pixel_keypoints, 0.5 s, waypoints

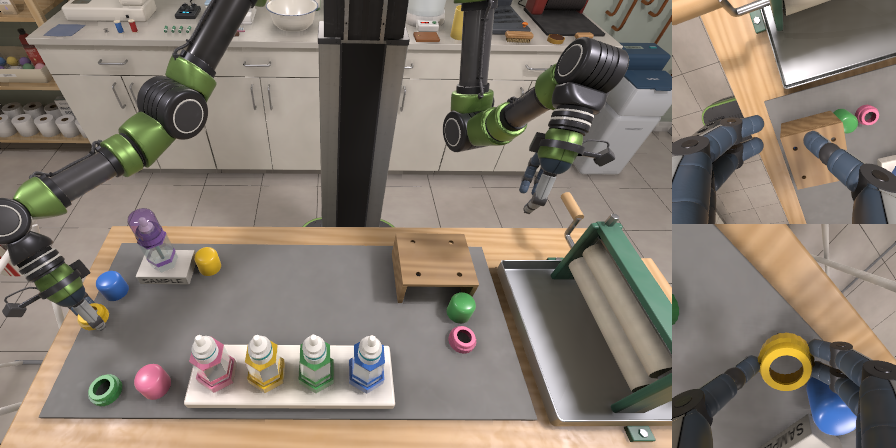R -483 180 742, -2 66 75, -78 -48 41, 44, tips 0 -30 145, 12 30 146, -12 31 146. L 372 -52 720, -2 66 75, -36 70 -62, 36, tips 0 27 145, 12 -27 147, -12 -26 147. Base. Camera 734, 2 -66 -75

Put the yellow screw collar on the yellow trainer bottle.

R243557359287624385266610369t500516496i500487497m500486497 L721382500691474498693442503t500500500i500500500m500500500
